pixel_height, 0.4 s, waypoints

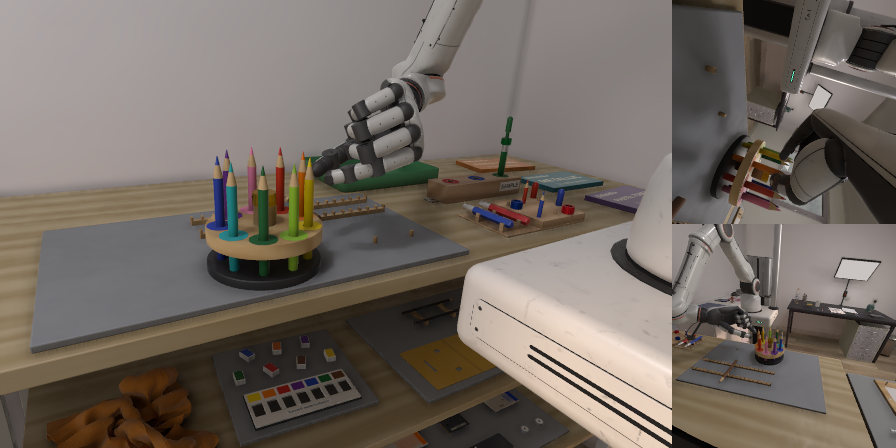R -2 145 600, -83 37 -42, 43 -4 -90, 14, tips 21 41 176, 22 92 178, 9 62 106, -14 57 93, -31 55 84. Base. Camera 273, 2 35 94, 100 -4 0

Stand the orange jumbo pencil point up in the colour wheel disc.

R360144161500500500511t500492500i499508500m500500500r500500500l500500500 B500500500
